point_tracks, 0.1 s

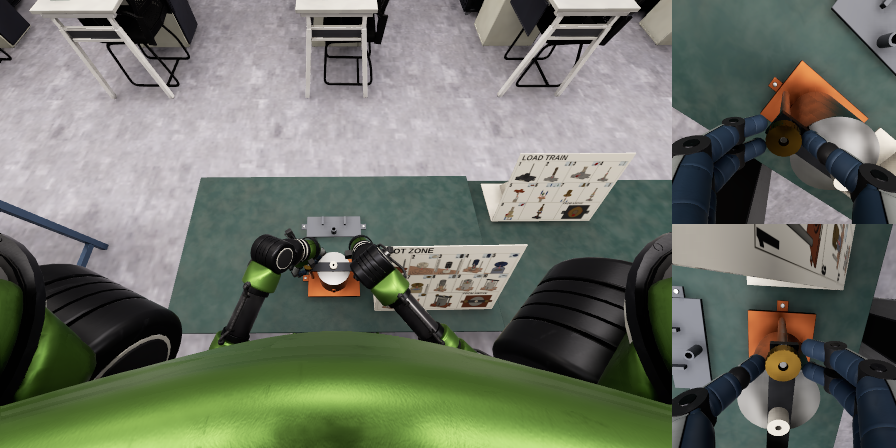R 71 126 794, 1 43 90, 16 89 -42, 32, tips 0 -25 145, 12 24 146, -12 24 146. L -85 127 795, -1 43 90, 83 -49 25, 30, tips 0 24 145, 12 -23 146, -12 -23 146. Base. Head 0 66. Camera 968, 0 -41 -91
0: (360.8, 250.9, 0.686)
1: (356.2, 255.8, 0.805)
2: (359.5, 271.8, 0.783)
3: (0.000, -0.025, 0.145)
4: (0.012, 0.024, 0.146)
5: (-0.012, 0.024, 0.146)
10: (303.9, 251.2, 0.686)
11: (314.6, 259.8, 0.801)
12: (300.6, 268.4, 0.788)
13: (0.000, 0.024, 0.145)
14: (0.012, -0.023, 0.146)
15: (-0.012, -0.023, 0.146)
base: (0.000, 0.000, 0.000)
head: (-0.002, 1.149)

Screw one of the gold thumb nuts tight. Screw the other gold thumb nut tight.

0: (360.9, 250.9, 0.685)
1: (354.6, 256.7, 0.803)
2: (360.4, 269.5, 0.786)
3: (0.000, -0.021, 0.145)
4: (0.012, 0.020, 0.146)
5: (-0.012, 0.020, 0.146)
10: (303.8, 251.3, 0.685)
11: (312.9, 258.7, 0.800)
12: (302.8, 268.3, 0.787)
13: (0.000, 0.018, 0.143)
14: (0.012, -0.018, 0.145)
15: (-0.012, -0.019, 0.145)
